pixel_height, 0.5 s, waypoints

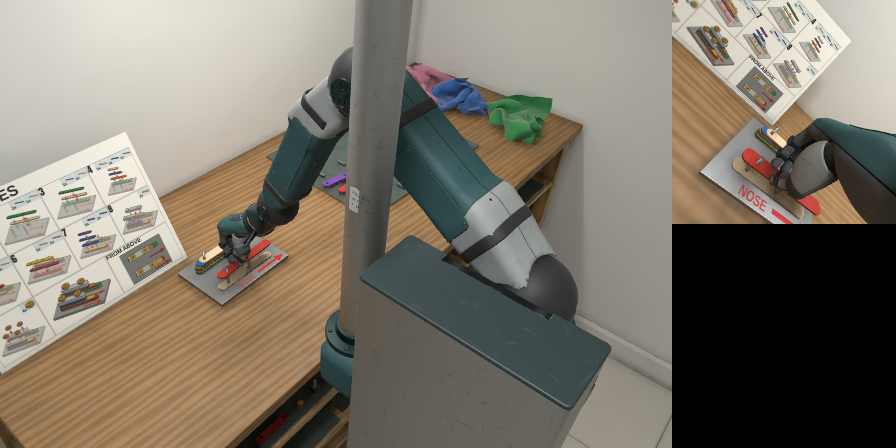R -182 862 918, -3 100 3, -73 -4 68, 4, tips 14 36 124, 23 54 125, 6 58 125. Base. Camera 924, 2 64 77, 100 -3 0

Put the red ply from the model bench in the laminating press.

R235258062500500500496t502509497i499497499m500495498 B500500500
